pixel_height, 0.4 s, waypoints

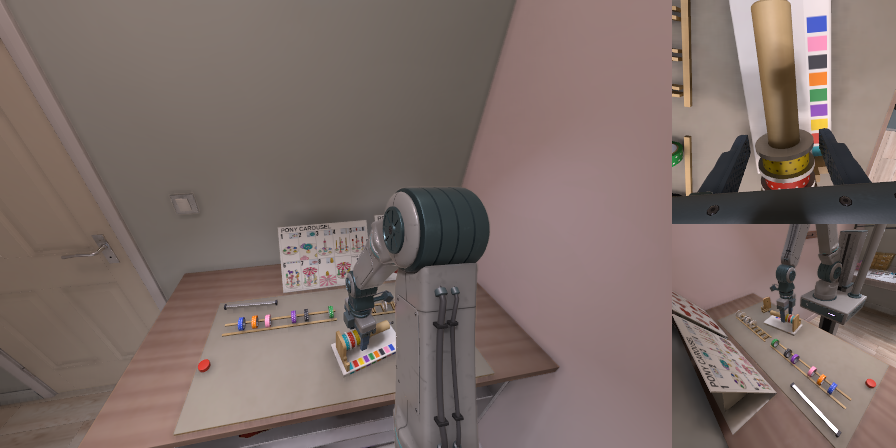R 69 651 431, 0 100 0, 39 -1 -92, 64. Base. Camera 739, 0 50 87, 100 0 0

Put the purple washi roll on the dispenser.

R349319141501503500497 B500500500
